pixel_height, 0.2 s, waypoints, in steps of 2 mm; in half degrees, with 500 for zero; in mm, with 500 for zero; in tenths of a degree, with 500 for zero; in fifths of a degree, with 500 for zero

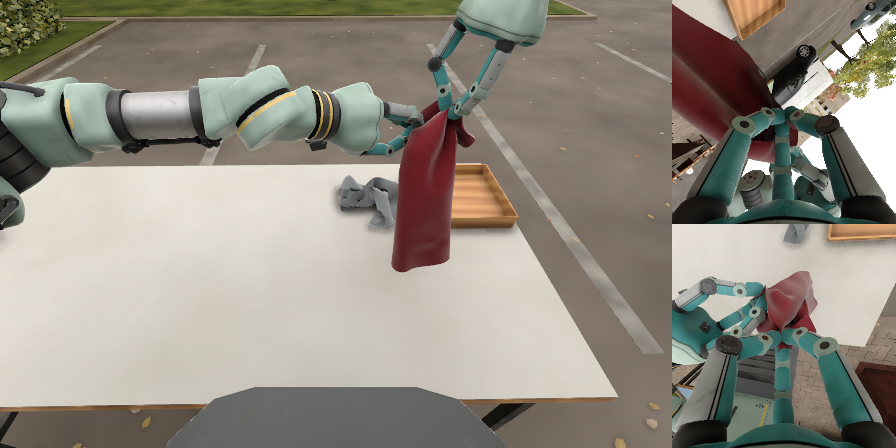R 163 192 413, -21 98 0, 85 18 -49, 1, tips 0 -12 144, 8 0 146, -6 1 146. L 114 240 451, 83 33 46, -40 -22 89, 0, tips 0 8 148, 4 -4 146, -6 -7 148. Base. Head 0 45. Camera 1397, 0 71 70, 100 0 0

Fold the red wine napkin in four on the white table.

R455106602500500500519t500517490i470487476m527487478 L409126578500500500512t500482490i483511487m522515485 B500500500 E500500
